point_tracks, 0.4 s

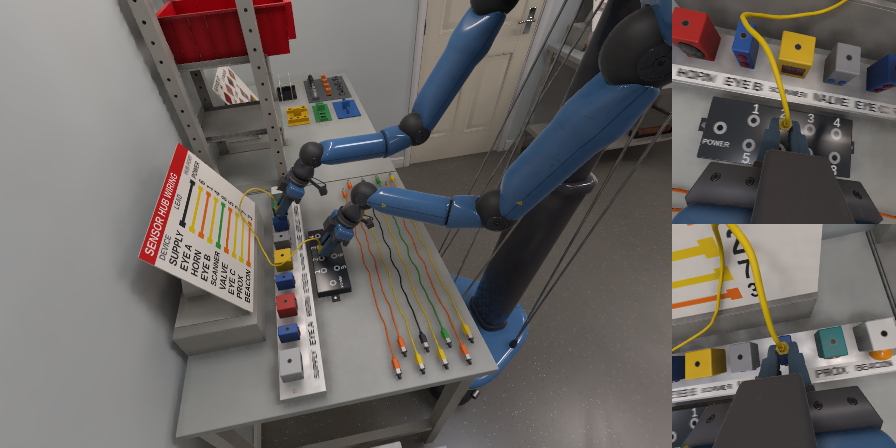R -181 -49 1050, -50 67 54, -17 -69 70, 16. L -36 75 976, -50 67 54, -17 -69 70, 16. Base. Camera 814, -7 -70 -71
0: (295.6, 180.6, 0.985)
1: (279.8, 211.6, 1.038)
2: (279.2, 204.4, 1.063)
10: (343.5, 221.0, 0.911)
11: (322.2, 243.4, 0.989)
12: (323.8, 252.2, 0.964)
base: (0.000, 0.000, 0.000)

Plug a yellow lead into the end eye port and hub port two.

0: (296.7, 184.1, 0.993)
1: (280.5, 212.9, 1.051)
2: (280.2, 208.8, 1.065)
10: (343.6, 223.9, 0.920)
11: (322.8, 247.8, 0.992)
12: (323.8, 252.7, 0.978)
